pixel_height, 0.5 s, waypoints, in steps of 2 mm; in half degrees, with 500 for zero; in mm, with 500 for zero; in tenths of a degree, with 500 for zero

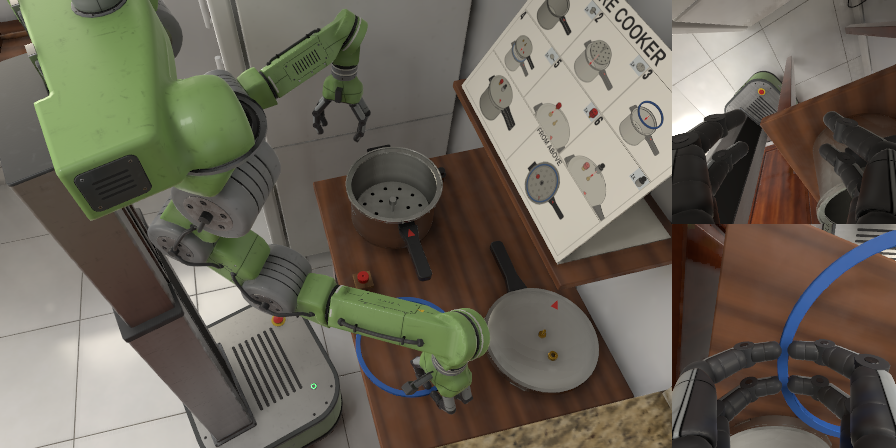R 144 1059 347, -2 100 1, -53 -2 85, 4, tips 18 -9 130, 18 11 130, -18 10 131, -18 -10 130. L -39 989 975, -10 98 -19, 96 5 -27, 75, tips 18 46 147, 18 -45 147, -18 -45 147, -18 46 147. Base. Camera 1911, -4 82 57, 100 5 0

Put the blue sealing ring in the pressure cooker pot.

R456353464505476504496t500511492i500481488m500479486r500520486 L339128461500500500501t500500500i500499500m500499500r500500500 B500500500
